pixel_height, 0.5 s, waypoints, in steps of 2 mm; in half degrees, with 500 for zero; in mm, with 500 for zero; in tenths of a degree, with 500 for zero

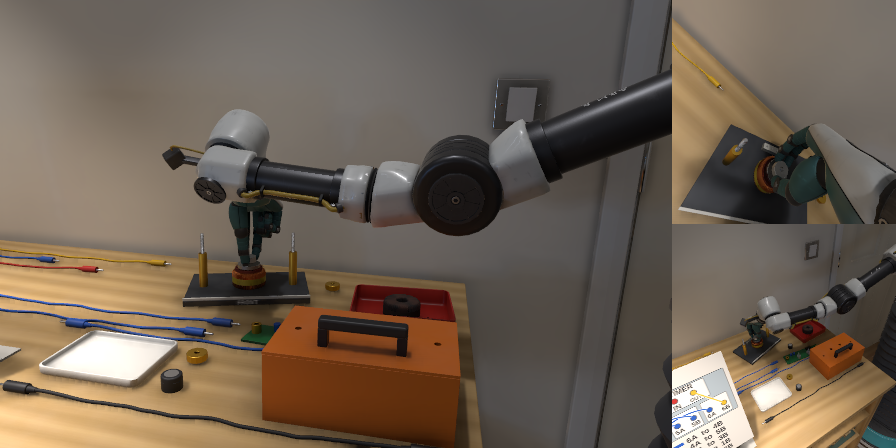R -142 252 811, 0 100 0, 6 0 100, 18, tips 15 30 124, 24 63 125, 6 64 125, -10 41 56, -22 42 51. Base. Camera 1138, 1 23 97, 100 -3 0

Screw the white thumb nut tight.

R247254443500496500487t499500500i500499500m500500501r500501499l500500500 B500501500
